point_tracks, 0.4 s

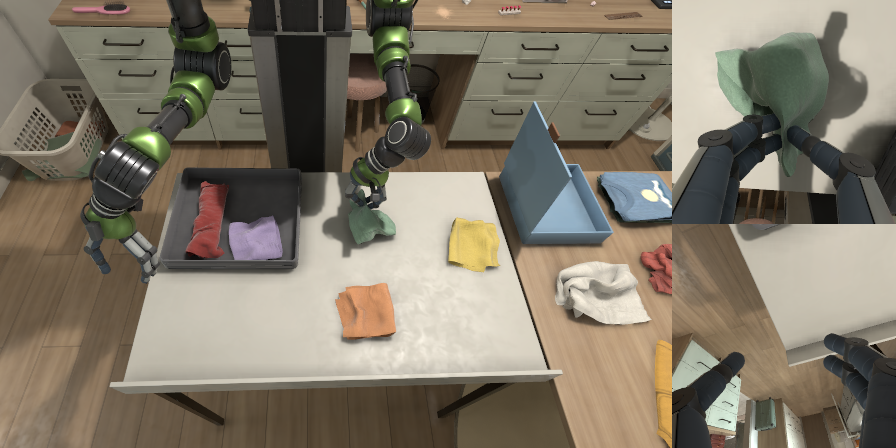R -422 93 770, -1 85 52, 99 10 -14, 77, tips 0 -48 145, 12 46 146, -12 46 146. L 75 -56 995, -3 55 83, -100 1 -4, 2, tips 0 11 144, 12 -9 146, -12 -7 146. Base. Camera 868, 3 -55 -83
0: (107.6, 218.0, 0.707)
1: (103.6, 266.4, 0.777)
2: (147.5, 272.0, 0.763)
3: (0.000, -0.048, 0.145)
4: (0.012, 0.046, 0.146)
5: (-0.012, 0.046, 0.146)
10: (368.7, 170.5, 0.895)
11: (359.7, 201.3, 0.994)
12: (368.2, 201.3, 0.995)
13: (0.000, 0.011, 0.144)
14: (0.012, -0.009, 0.146)
15: (-0.012, -0.007, 0.146)
base: (0.000, 0.000, 0.000)

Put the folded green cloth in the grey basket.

0: (107.6, 218.1, 0.707)
1: (103.5, 266.4, 0.777)
2: (147.7, 272.1, 0.763)
4: (0.012, 0.047, 0.146)
5: (-0.012, 0.047, 0.146)
10: (367.1, 190.0, 0.910)
11: (358.7, 218.4, 1.009)
12: (366.4, 218.3, 1.010)
13: (0.000, -0.001, 0.138)
14: (0.012, -0.001, 0.142)
15: (-0.012, 0.005, 0.141)
